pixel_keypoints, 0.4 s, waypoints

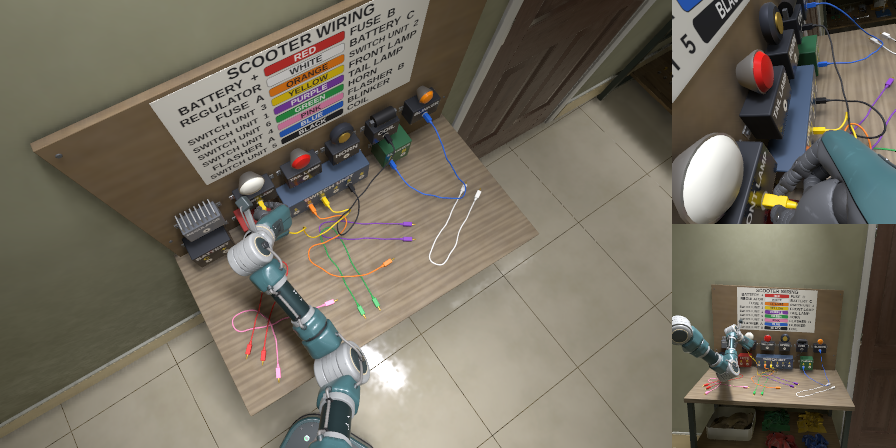R -183 -43 1023, -49 -31 82, 86 -32 40, 0, tips 11 36 123, 16 56 126, 6 46 62, -10 43 56, -22 42 51. Base. Camera 1127, 0 -34 -94

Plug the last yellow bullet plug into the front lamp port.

R445494502423476500432470503t500497500i499502500m500500500r500500500l501499501 B500500501
